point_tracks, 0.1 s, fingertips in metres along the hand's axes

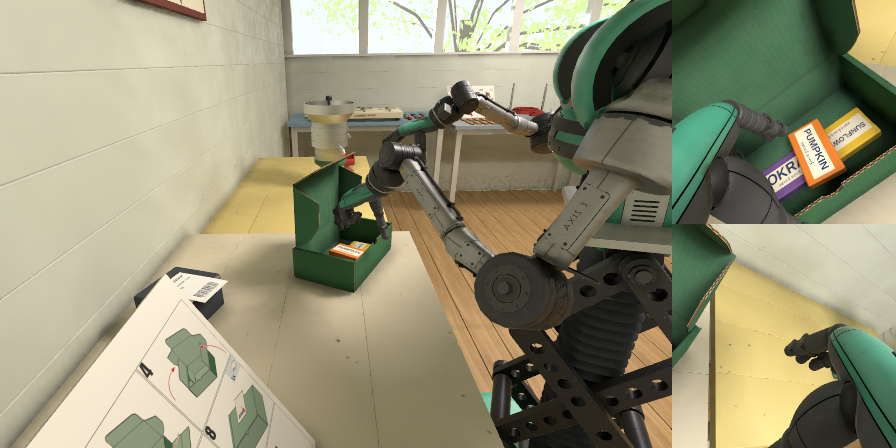R 182 -168 1033, -16 87 47, -88 -34 34, 96, tips 15 -12 123, 21 106 124, 4 107 125, -13 107 122, -28 104 102. L 62 11 875, 10 86 50, 82 22 -53, 96, tips 16 10 124, 24 -99 126, 7 -103 126, -10 -40 66, -22 -39 60. Base. Camera 470, -1 -92 -40
0: (413.1, 117.3, 0.976)
1: (422.2, 167.5, 1.013)
2: (382.4, 155.3, 1.052)
3 thumb: (0.015, -0.012, 0.123)
4 index: (0.021, 0.106, 0.124)
5 middle: (0.004, 0.107, 0.125)
6 ring: (-0.013, 0.107, 0.122)
7 little: (-0.028, 0.104, 0.102)
10: (358.6, 180.4, 0.814)
11: (384.2, 233.8, 0.844)
12: (341.2, 222.5, 0.905)
13 thumb: (0.016, 0.010, 0.124)
14 index: (0.024, -0.099, 0.126)
15 middle: (0.007, -0.103, 0.126)
16 ring: (-0.010, -0.040, 0.066)
17 little: (-0.022, -0.039, 0.060)
base: (0.000, 0.000, 0.000)

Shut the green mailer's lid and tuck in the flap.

0: (405.2, 108.5, 0.961)
1: (418.3, 158.9, 0.995)
2: (376.7, 150.0, 1.034)
10: (361.0, 185.4, 0.773)
11: (385.2, 244.1, 0.794)
12: (340.3, 230.9, 0.858)
14 index: (0.024, -0.103, 0.125)
base: (0.000, 0.000, 0.001)
